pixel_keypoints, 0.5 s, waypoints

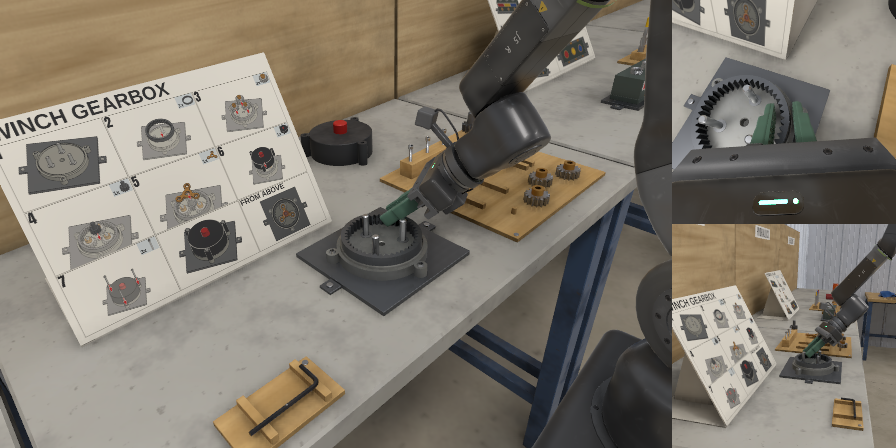R 90 -18 795, -63 45 63, 38 -52 76, 21. Camera 464, -6 -83 -55

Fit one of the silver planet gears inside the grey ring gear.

R628370457562445463572425468
